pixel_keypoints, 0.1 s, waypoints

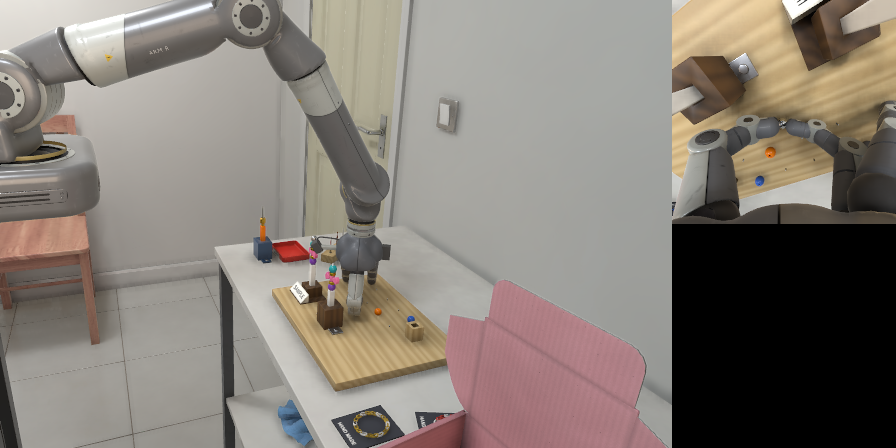R 42 182 1175, -5 93 35, 11 -34 93, 7, tips 0 -18 158, 30 121 160, 0 13 160, -30 121 160. Base. Camera 602, 5 -94 -35

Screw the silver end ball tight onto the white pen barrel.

R522546500518624503519617497t500503498i500496503m500495498r500496504 B500500500
